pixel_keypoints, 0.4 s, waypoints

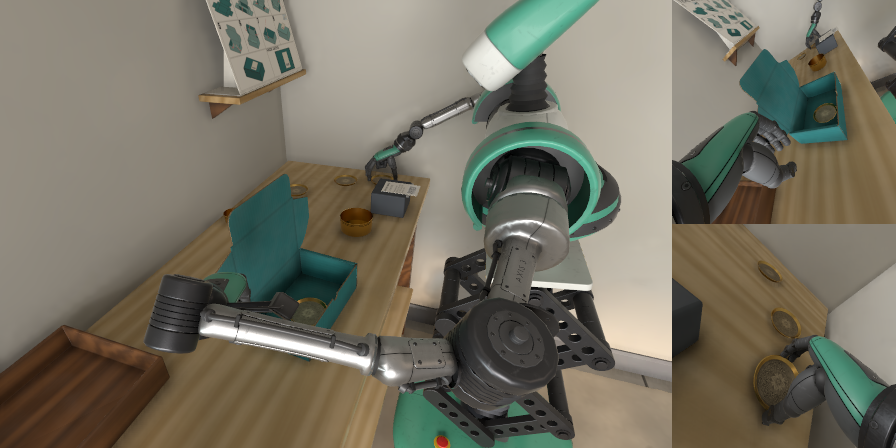R 173 -174 1450, -3 85 53, -97 -15 19, 84, tips 14 -8 124, 24 91 126, 6 92 125, -10 40 59, -21 40 54. L -148 156 589, 0 72 69, 7 69 -72, 26, tips 15 -26 124, 21 -68 126, 4 -67 125, -12 -68 121, -27 -69 109. Base. Camera 628, -1 -85 -52

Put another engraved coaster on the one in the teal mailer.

R547382496556429498533425495t501515502i499495500m500495499r499502497l500502497 L389575501402671498406628504t500500500i500500500m500500500r500501500l500501500 B500500500
